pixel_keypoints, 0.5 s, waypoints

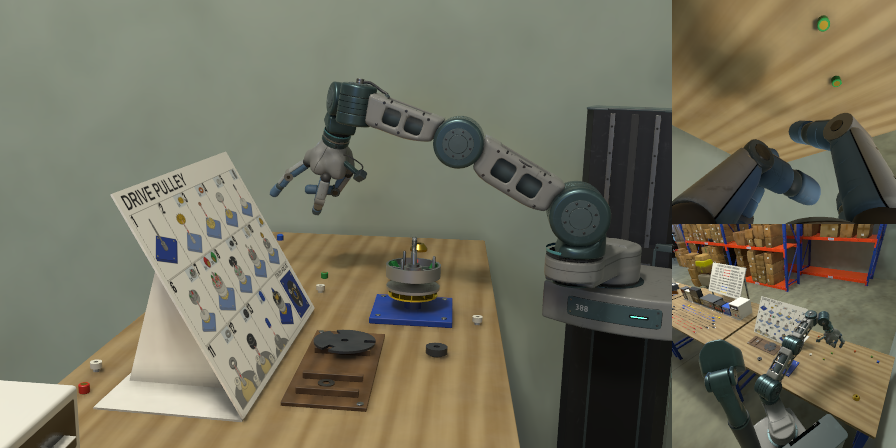R -39 -47 1774, -23 80 55, -97 -25 -5, 53, tips 0 29 121, 20 0 158, 0 100 154, -20 0 158. Base. Camera 473, 1 -98 -21

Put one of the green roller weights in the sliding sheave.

R463424573458488572439463583t500500500i500500500m500500500r500500500 B500500500
